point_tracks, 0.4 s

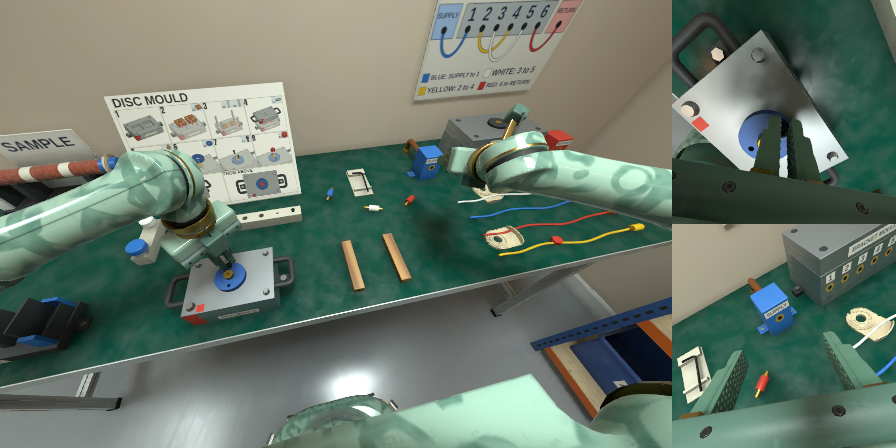R 289 -142 520, 15 -28 95, 98 16 -11, 77. L -224 75 454, 0 63 78, 59 -63 50, 8. Base. Head -12 51. Camera 487, 0 -63 -78
0: (484.3, 162.8, 0.406)
1: (437.9, 159.1, 0.526)
2: (481.5, 164.5, 0.515)
10: (195.5, 222.9, 0.360)
11: (230.2, 255.2, 0.461)
12: (218.4, 265.2, 0.447)
base: (0.000, 0.000, 0.000)
head: (-0.208, 0.889)

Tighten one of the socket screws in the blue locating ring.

0: (484.2, 162.9, 0.407)
1: (437.8, 159.2, 0.526)
2: (481.5, 164.6, 0.515)
10: (199.0, 221.9, 0.362)
11: (232.0, 258.8, 0.456)
12: (221.9, 260.0, 0.455)
